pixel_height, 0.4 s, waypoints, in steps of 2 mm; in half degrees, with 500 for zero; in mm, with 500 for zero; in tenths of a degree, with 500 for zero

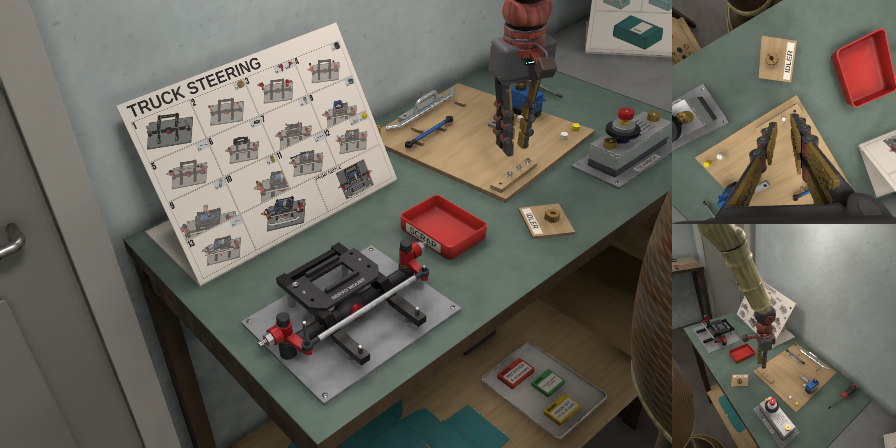R 260 641 1045, 0 100 0, -96 0 -26, 21. Base. Camera 1621, -4 61 79, 100 7 0

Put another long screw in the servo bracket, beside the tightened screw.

R512166461 B500500500
